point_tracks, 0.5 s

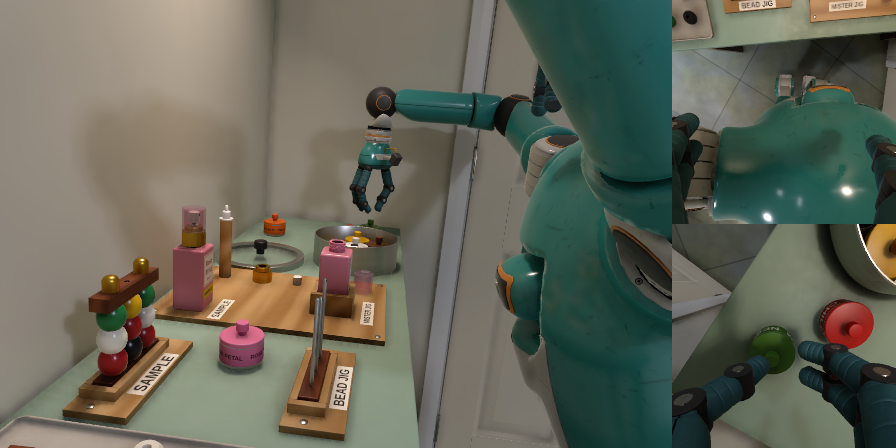R 84 -45 1137, -8 97 22, -82 6 -57, 23, tips 0 -21 146, 12 19 147, -12 19 147. L 216 -124 479, -7 97 22, 24 -19 95, 126, tips 0 75 145, 12 -74 147, -12 -74 147. Base. Camera 1154, 8 -97 -22
0: (375.7, 153.0, 1.111)
1: (377.5, 203.8, 1.149)
2: (363.5, 204.4, 1.125)
3: (0.000, -0.021, 0.146)
4: (0.012, 0.019, 0.147)
5: (-0.012, 0.019, 0.147)
10: (573.1, -32.8, 0.453)
11: (539.5, 101.9, 0.549)
12: (568.1, 94.2, 0.410)
13: (0.000, 0.075, 0.145)
14: (0.012, -0.074, 0.147)
15: (-0.012, -0.074, 0.147)
base: (0.000, 0.000, 0.000)

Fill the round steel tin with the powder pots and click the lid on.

0: (377.0, 156.5, 1.134)
1: (378.4, 205.9, 1.174)
2: (365.6, 206.9, 1.147)
4: (0.012, 0.020, 0.147)
5: (-0.012, 0.020, 0.147)
10: (573.0, -32.7, 0.453)
11: (539.4, 102.0, 0.549)
12: (568.0, 94.1, 0.410)
